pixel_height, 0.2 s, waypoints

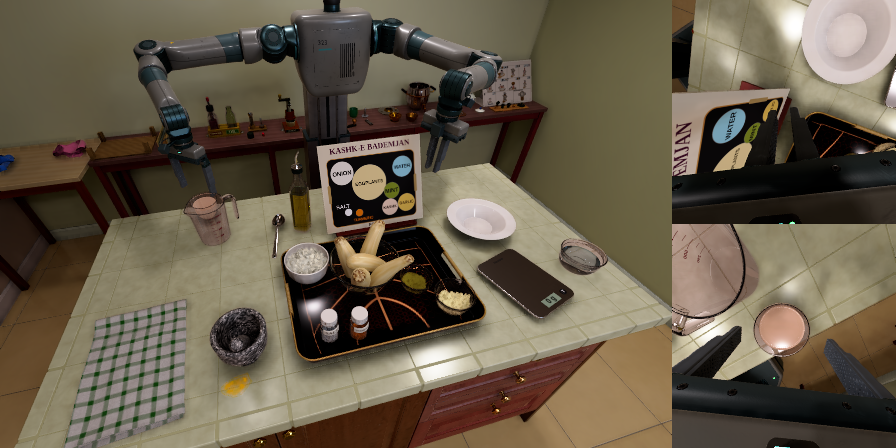R -502 654 977, 0 100 0, -91 0 41, 127. L 308 546 931, -5 100 6, 67 8 -74, 20. Base. Camera 777, -1 65 76, 100 1 0

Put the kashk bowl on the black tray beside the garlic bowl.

R199187122500500500500 L432165231 B500500500
